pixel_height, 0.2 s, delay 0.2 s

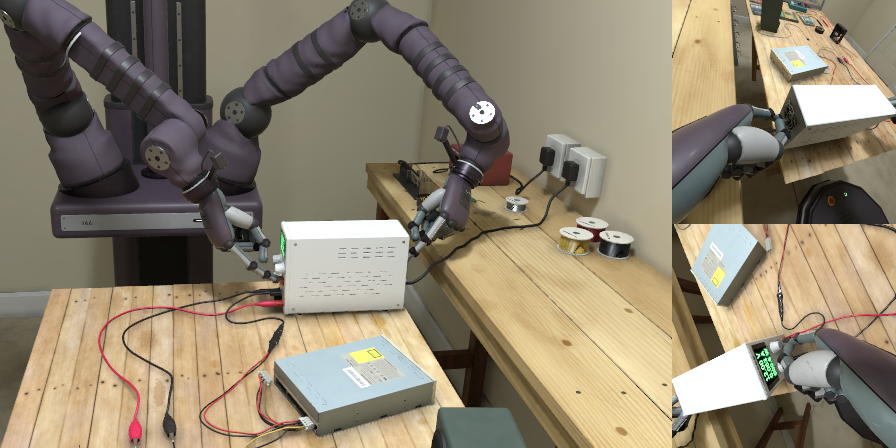R -81 523 1283, 85 34 40, -10 85 -51, 0, tips 34 89 105, 29 118 140, 6 31 68, -8 29 61, -21 30 56. L 159 537 1368, -73 67 15, -16 -37 92, 0, tips 35 -88 105, 30 -117 140, 5 -32 67, -8 -29 61, -21 -30 56. Camera 647, 2 36 93, 100 -5 0

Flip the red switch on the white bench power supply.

R283235125499499500500t500500500i500499500r500500500l500500500 L398232110500500500500t500500501i500500500m500500500l500500500
